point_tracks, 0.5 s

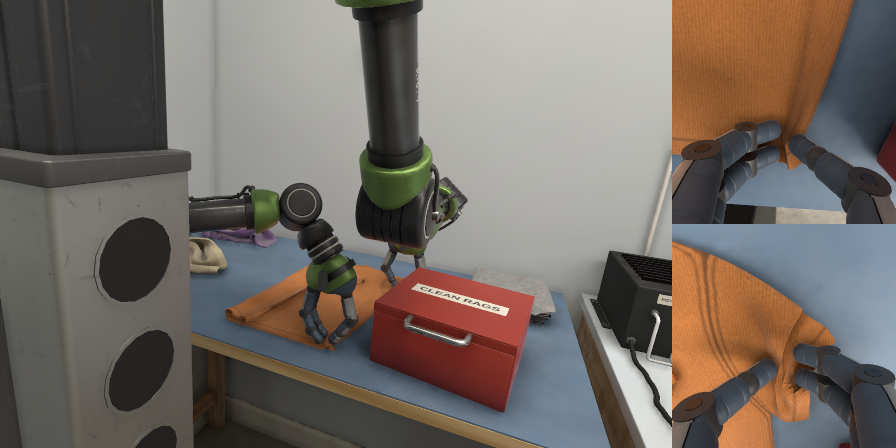R 159 150 974, -7 96 26, 92 16 -37, 13, tips 0 -15 145, 12 16 147, -12 16 146. L -16 199 735, -7 97 25, 92 16 -36, 6, tips 0 12 146, 12 -11 146, -12 -10 146. Base. Camera 397, 7 -97 -25
0: (406.9, 237.6, 0.944)
1: (394.5, 283.9, 0.980)
2: (408.1, 287.0, 0.968)
3: (0.000, -0.015, 0.145)
4: (0.012, 0.016, 0.147)
5: (-0.012, 0.016, 0.146)
10: (330.8, 271.2, 0.705)
11: (332.7, 335.2, 0.730)
12: (319.5, 331.4, 0.740)
13: (0.000, 0.012, 0.146)
14: (0.012, -0.011, 0.146)
15: (-0.012, -0.010, 0.146)
base: (0.000, 0.000, 0.000)

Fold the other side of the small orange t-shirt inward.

0: (406.3, 238.7, 0.944)
1: (396.5, 285.5, 0.978)
2: (404.6, 287.4, 0.971)
3: (0.000, -0.007, 0.145)
4: (0.012, 0.007, 0.146)
5: (-0.012, 0.009, 0.146)
10: (330.5, 272.3, 0.706)
11: (330.6, 335.8, 0.732)
12: (320.6, 332.9, 0.739)
13: (0.000, 0.003, 0.146)
14: (0.012, -0.004, 0.147)
15: (-0.012, -0.002, 0.147)
